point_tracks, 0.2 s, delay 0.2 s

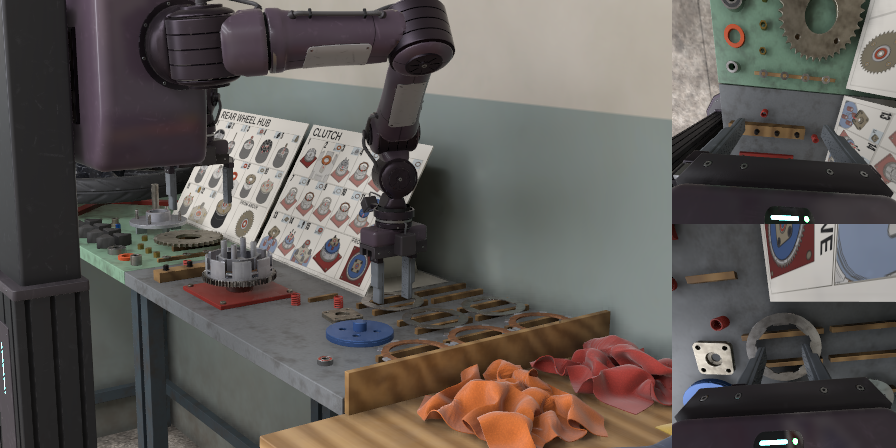R 99 121 1732, 0 98 21, 84 -11 52, 50. L -273 -48 2004, 1 98 21, 84 -12 54, 110. Base. Camera 508, 0 -98 -21
0: (392.7, 225.3, 1.707)
1: (375.3, 295.6, 1.714)
2: (408.0, 289.6, 1.751)
10: (197.6, 140.1, 1.979)
11: (228.5, 195.9, 2.039)
12: (169.9, 202.8, 1.970)
base: (0.000, 0.000, 0.000)

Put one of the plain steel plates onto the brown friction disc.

0: (392.4, 227.6, 1.708)
1: (371.5, 298.4, 1.712)
2: (411.2, 291.0, 1.756)
10: (197.5, 140.1, 1.979)
11: (228.4, 195.9, 2.039)
12: (169.9, 202.8, 1.969)
